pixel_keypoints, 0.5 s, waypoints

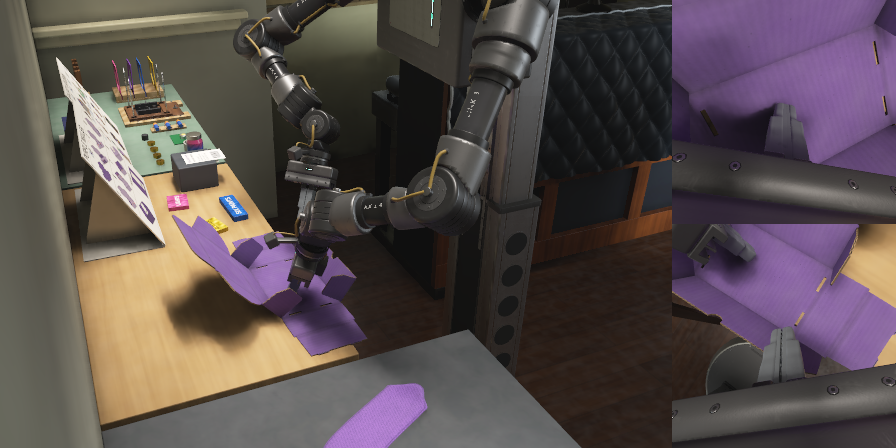R -76 -19 1628, -20 98 0, -93 -19 30, 0. L -94 141 1526, -32 70 64, 14 -63 76, 0. Base. Camera 1650, -1 -88 -48

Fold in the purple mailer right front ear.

R499410545488481540478476540 L472545503458596503456606503 B500500500
